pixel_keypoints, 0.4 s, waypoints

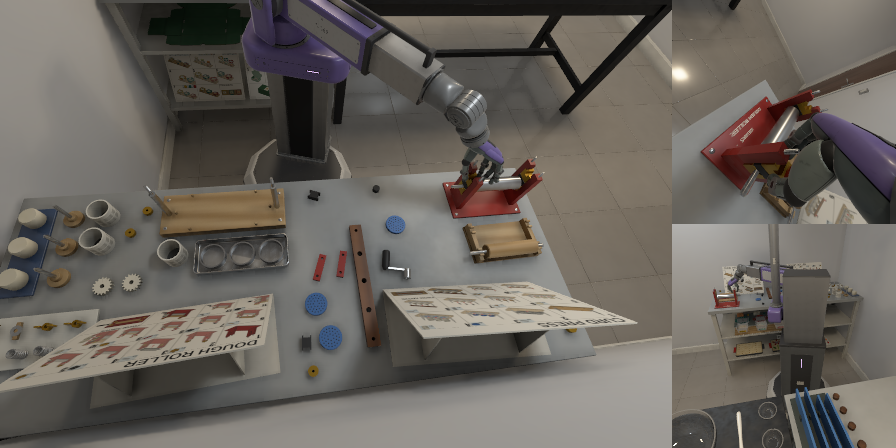R 389 -135 889, -8 73 68, 98 -8 19, 31, tips 15 24 122, 21 70 124, 4 70 123, -13 87 120, -27 88 105. Base. Camera 1705, 7 -43 -90

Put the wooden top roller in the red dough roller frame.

R665345435636410440655409443t500500500i500502500m500502500r500496499l500497501 B500500500
